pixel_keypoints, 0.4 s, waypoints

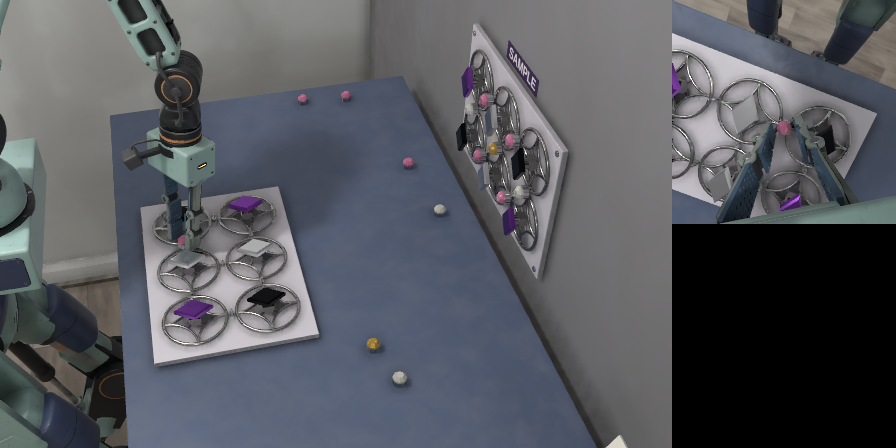R -252 13 1425, -8 80 59, -75 -44 49, 30. Base. Camera 1010, -1 -74 -67

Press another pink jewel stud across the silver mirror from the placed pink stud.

R346399490357499492339482490 B500500500
